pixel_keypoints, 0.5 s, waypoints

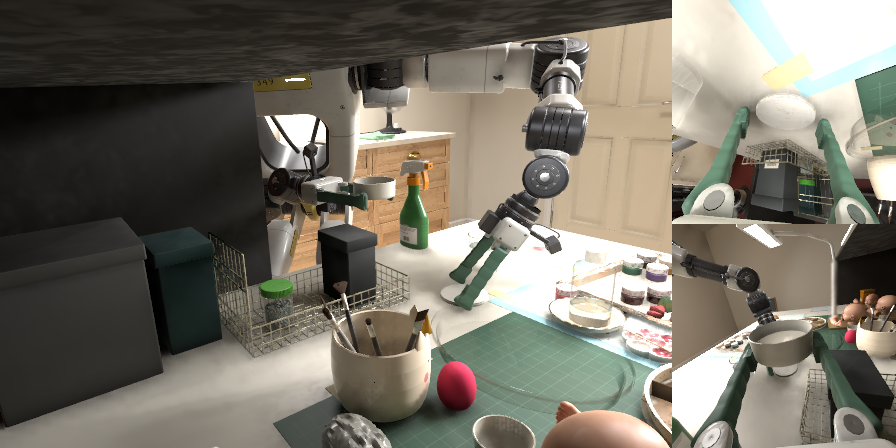R 78 -56 907, 77 14 -62, -63 24 -74, 81. L 241 121 853, -49 81 32, -17 27 -95, 105. Camera 377, -5 -96 -27

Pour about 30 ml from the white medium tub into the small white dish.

R493450500549452495525464506 L661472484623565484616531486
